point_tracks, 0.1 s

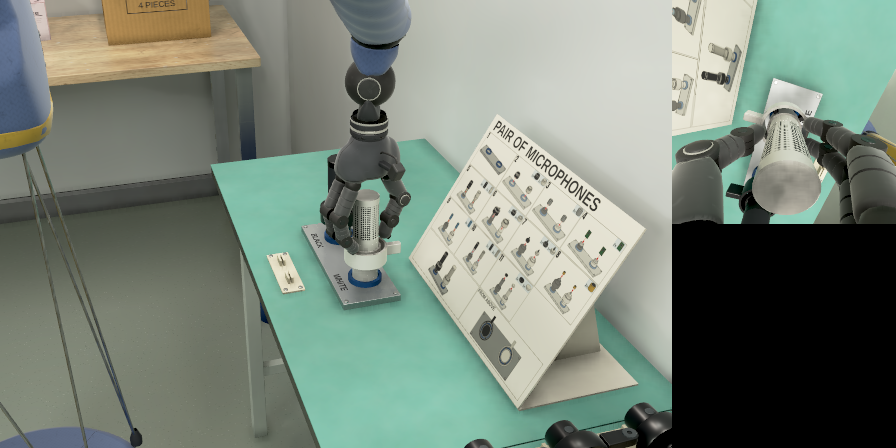R 51 15 1375, -1 88 48, -86 24 -45, 50, tips 0 -37 177, 15 36 178, -15 36 178. Base. Camera 1576, 0 -88 -48
0: (367.0, 166.4, 1.317)
1: (382.8, 226.7, 1.391)
2: (347.3, 237.0, 1.359)
3: (0.000, -0.037, 0.177)
4: (0.015, 0.036, 0.178)
5: (-0.015, 0.036, 0.178)
base: (0.000, 0.000, 0.000)

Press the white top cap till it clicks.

0: (367.3, 166.5, 1.317)
1: (382.8, 226.8, 1.390)
2: (348.0, 236.9, 1.360)
3: (0.000, -0.035, 0.176)
4: (0.015, 0.033, 0.178)
5: (-0.015, 0.033, 0.178)
